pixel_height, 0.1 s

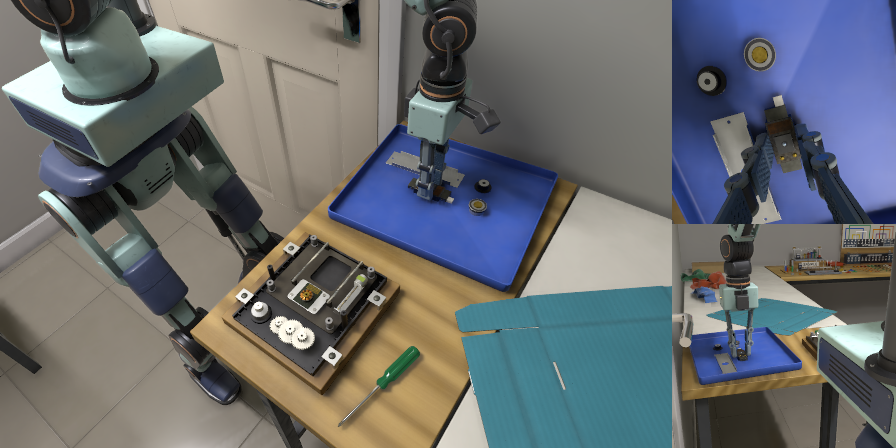R 131 553 569, 1 100 0, -54 0 -84, 27. Base. Camera 585, -5 75 65, 100 6 0

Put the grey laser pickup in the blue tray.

R430181032500500500510 B500500500
